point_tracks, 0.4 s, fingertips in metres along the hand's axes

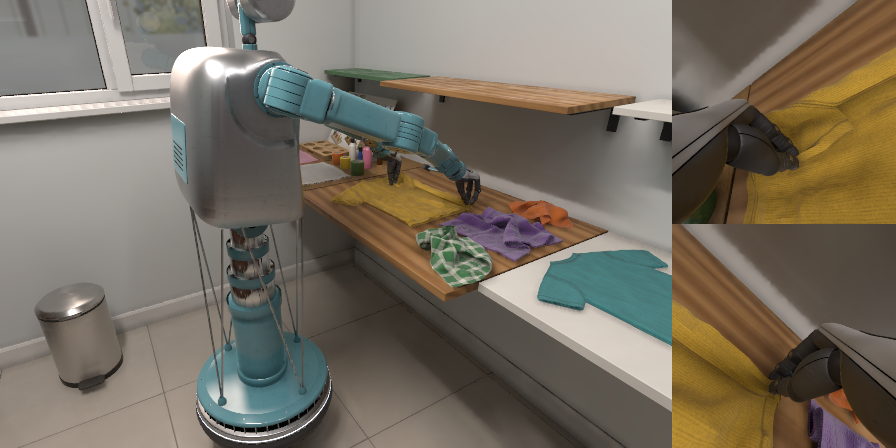R 446 -81 1420, 21 84 50, 84 -41 35, 0, tips 15 39 125, 22 49 125, 4 50 125. L 219 -165 1631, 3 91 41, -65 33 -69, 0, tips 14 -40 125, 21 -50 126, 3 -49 126. Base. Camera 1328, -2 -91 -41
0: (465.7, 166.6, 1.360)
1: (465.3, 200.2, 1.416)
2: (469.6, 197.8, 1.423)
3 thumb: (0.015, 0.039, 0.125)
4 index: (0.022, 0.049, 0.125)
5 middle: (0.004, 0.050, 0.125)
10: (392.6, 149.9, 1.582)
11: (390.3, 181.1, 1.624)
12: (393.1, 179.7, 1.638)
13 thumb: (0.014, -0.040, 0.125)
14 index: (0.021, -0.050, 0.126)
15 middle: (0.003, -0.049, 0.126)
base: (0.000, 0.000, 0.000)

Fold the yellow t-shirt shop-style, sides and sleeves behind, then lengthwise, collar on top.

0: (465.7, 166.6, 1.360)
1: (465.3, 200.2, 1.416)
2: (469.7, 197.9, 1.423)
3 thumb: (0.021, 0.079, 0.103)
4 index: (0.018, 0.022, 0.111)
5 middle: (0.005, 0.037, 0.118)
10: (392.3, 150.0, 1.581)
11: (390.0, 181.2, 1.623)
12: (392.8, 179.8, 1.637)
13 thumb: (0.020, -0.081, 0.103)
14 index: (0.018, -0.024, 0.111)
15 middle: (0.005, -0.034, 0.118)
